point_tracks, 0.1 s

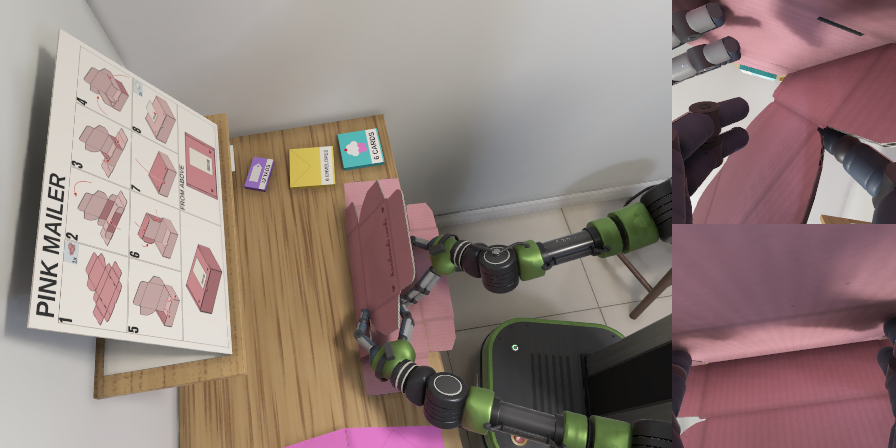R 148 108 1189, -77 36 53, 7 87 -48, 126, tips 0 -75 145, 12 75 146, -12 74 147. L 91 183 1093, -17 -69 70, -94 32 9, 45, tips 0 30 145, 12 -32 147, -12 -32 147. Base. Camera 1966, -5 -43 -90
0: (445.9, 252.9, 1.125)
1: (395.6, 241.6, 1.224)
2: (404.0, 300.3, 1.154)
3: (0.000, -0.075, 0.145)
4: (0.012, 0.075, 0.146)
5: (-0.012, 0.074, 0.147)
10: (392.4, 360.2, 1.009)
11: (363.7, 314.8, 1.096)
12: (393.1, 305.3, 1.090)
13: (0.000, 0.030, 0.145)
14: (0.012, -0.032, 0.147)
15: (-0.012, -0.032, 0.147)
base: (0.000, 0.000, 0.000)

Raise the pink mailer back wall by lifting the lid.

0: (445.5, 253.6, 1.129)
1: (395.8, 242.6, 1.230)
2: (404.0, 300.8, 1.158)
3: (0.000, -0.074, 0.146)
4: (0.012, 0.072, 0.147)
10: (399.8, 362.9, 1.022)
11: (371.2, 317.5, 1.108)
12: (399.7, 309.5, 1.105)
13: (0.000, 0.028, 0.144)
base: (0.000, 0.000, -0.001)
